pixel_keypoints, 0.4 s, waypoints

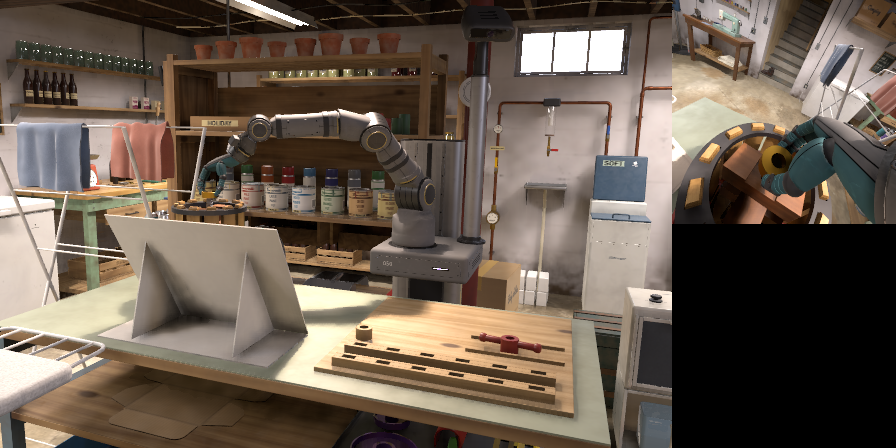R -337 -85 1530, -19 97 -16, -87 -9 48, 35, tips 13 14 104, 18 63 105, 4 62 105. Base. Camera 461, 1 -99 -17

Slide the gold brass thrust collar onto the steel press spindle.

R384393501380457504369456499t501513498i500490498m499497500 B500500500
